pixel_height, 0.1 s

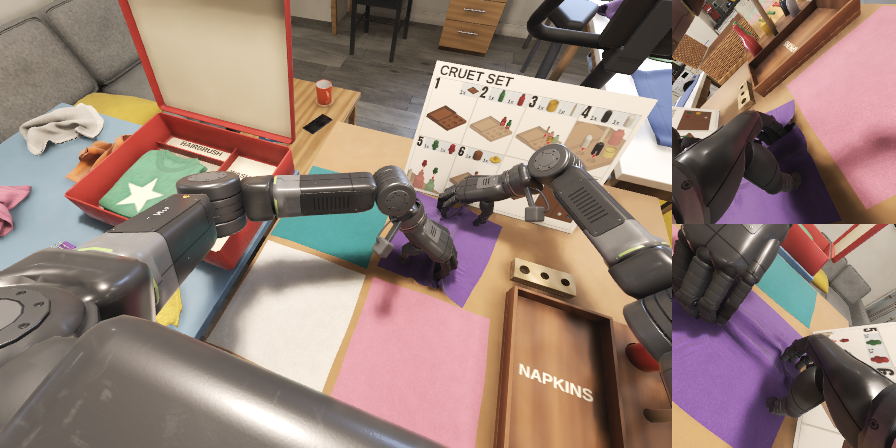R 298 592 407, 1 100 0, -92 1 38, 64, tips 15 9 124, 21 84 125, 3 92 126, -13 85 122, -28 87 109. L 182 593 277, -1 100 0, -92 -1 39, 59, tips 15 -10 124, 21 -84 125, 4 -84 125, -12 -85 122, -28 -87 109. Base. Head 20 54. Camera 608, -1 84 55, 100 2 0

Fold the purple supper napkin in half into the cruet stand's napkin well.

R462218011499500499485t500500500i500500500m501491500r500500500l500500500 L417265011500500502497t500500500i500499500m500506500r500500500l501500500 E499500
